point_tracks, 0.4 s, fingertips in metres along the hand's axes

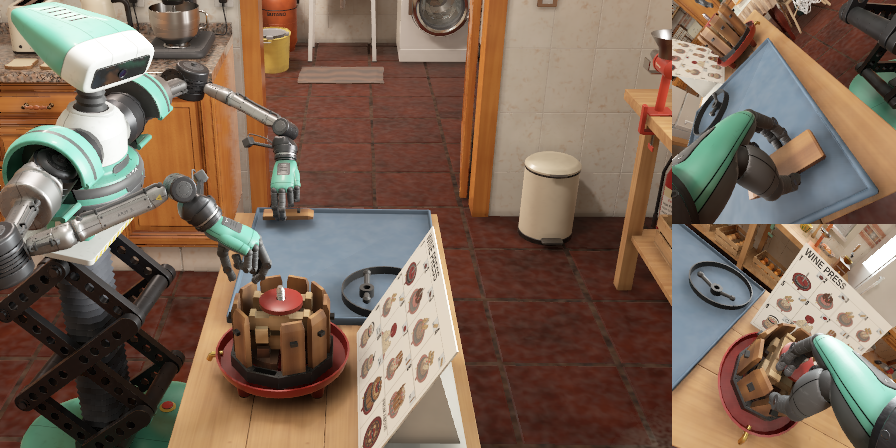R -179 99 1601, 0 88 48, 100 1 -2, 30, tips 15 24 124, 24 69 125, 7 70 126, -10 40 64, -22 40 57. L -147 -32 2206, 4 89 46, 3 -46 89, 38, tips 15 -18 124, 23 -72 125, 6 -72 125, -10 -40 62, -21 -40 56. Base. Camera 1030, 0 -89 -46
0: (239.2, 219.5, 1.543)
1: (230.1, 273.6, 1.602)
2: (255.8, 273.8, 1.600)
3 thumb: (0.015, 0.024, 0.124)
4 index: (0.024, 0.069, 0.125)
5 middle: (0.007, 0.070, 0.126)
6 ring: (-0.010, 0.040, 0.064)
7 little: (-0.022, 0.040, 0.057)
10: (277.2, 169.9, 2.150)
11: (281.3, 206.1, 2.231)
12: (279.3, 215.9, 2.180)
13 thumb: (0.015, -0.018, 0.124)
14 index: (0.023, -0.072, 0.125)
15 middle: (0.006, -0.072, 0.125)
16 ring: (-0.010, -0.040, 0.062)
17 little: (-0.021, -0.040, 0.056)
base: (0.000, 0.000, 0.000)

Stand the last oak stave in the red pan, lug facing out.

0: (271.7, 199.6, 1.589)
1: (254.1, 245.6, 1.660)
2: (278.9, 248.2, 1.665)
6 ring: (-0.010, 0.040, 0.065)
7 little: (-0.021, 0.039, 0.059)
10: (258.7, 179.7, 2.033)
11: (279.9, 212.1, 2.113)
12: (277.3, 222.1, 2.078)
13 thumb: (0.016, -0.035, 0.121)
14 index: (0.023, -0.063, 0.123)
15 middle: (0.006, -0.063, 0.123)
16 ring: (-0.010, -0.041, 0.058)
17 little: (-0.021, -0.041, 0.053)
